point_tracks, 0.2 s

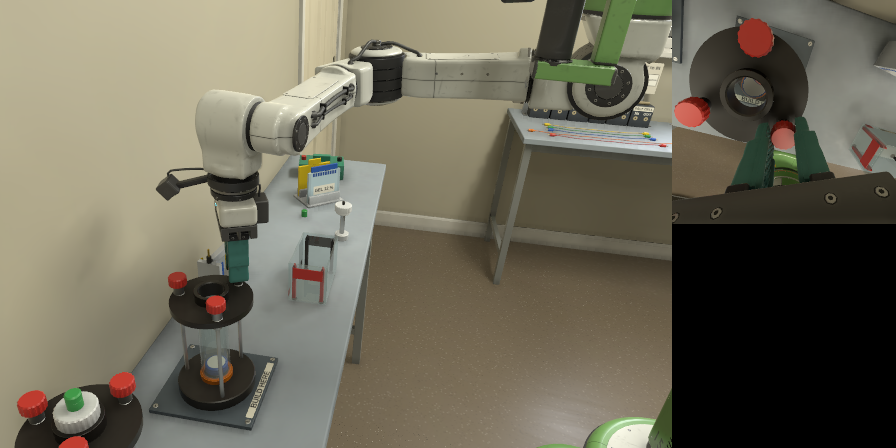R -148 65 759, -6 88 46, -30 -46 84, 24. Base. Camera 619, 5 -88 -46
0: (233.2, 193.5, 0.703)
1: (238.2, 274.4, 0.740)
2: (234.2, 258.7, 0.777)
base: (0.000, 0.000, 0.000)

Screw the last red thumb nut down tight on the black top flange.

0: (233.5, 194.1, 0.702)
1: (231.8, 273.4, 0.742)
2: (241.0, 260.7, 0.774)
